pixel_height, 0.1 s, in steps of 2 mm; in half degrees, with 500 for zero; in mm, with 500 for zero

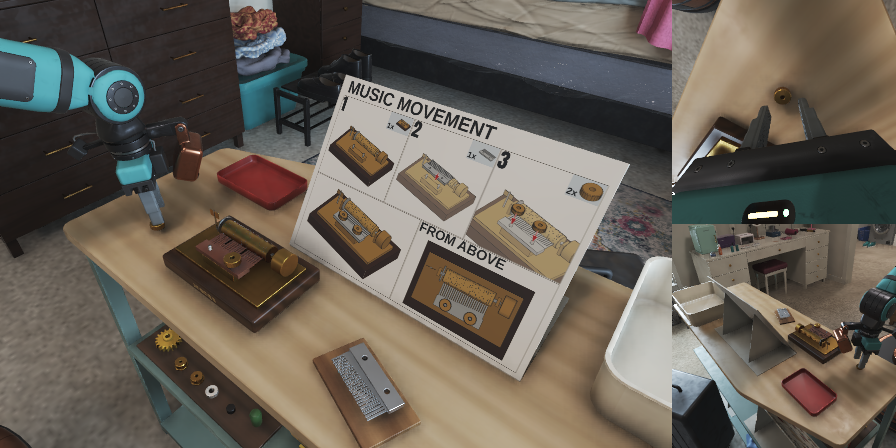R -315 502 668, 9 100 2, -27 0 96, 39. Camera 1304, 1 62 78, 100 -1 0

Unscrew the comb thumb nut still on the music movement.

R156207402498500510500
